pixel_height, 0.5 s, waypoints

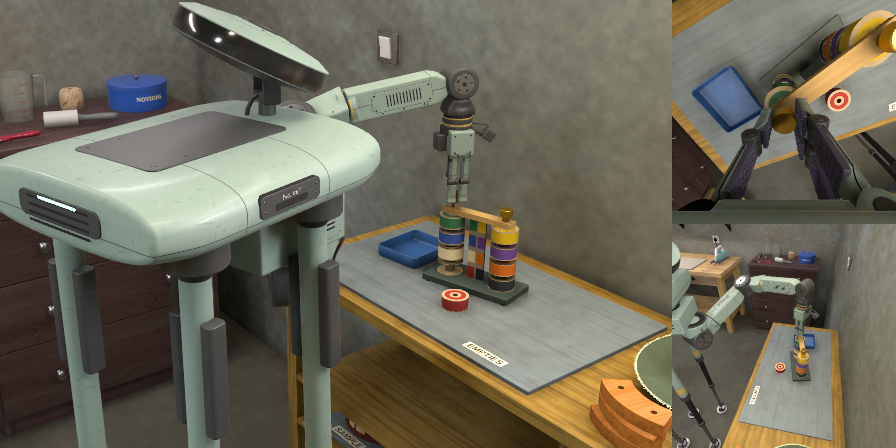R 256 650 1819, 1 100 0, 20 0 -98, 25. Base. Camera 866, 0 37 93, 100 0 0

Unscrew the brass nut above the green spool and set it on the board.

R440202206500555500494 B500500500
